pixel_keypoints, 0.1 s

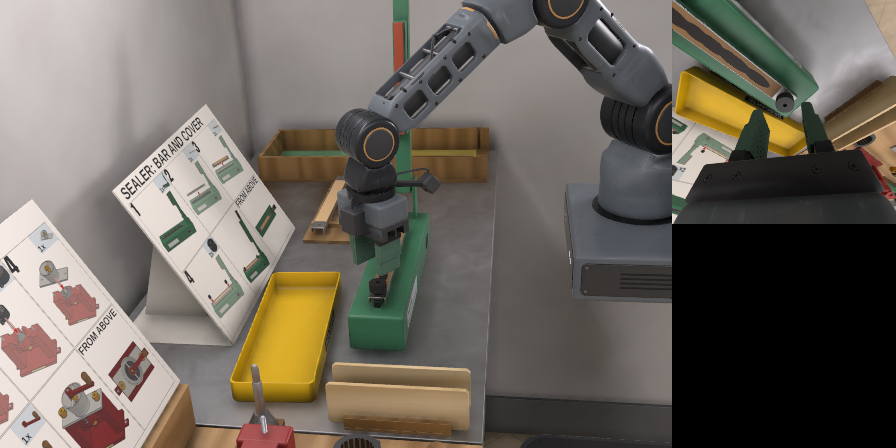R 59 51 1230, 9 90 42, 63 28 -72, 42. Base. Camera 1559, -8 -90 -42

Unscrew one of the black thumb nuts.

R535460506527561505553579508 B500500500
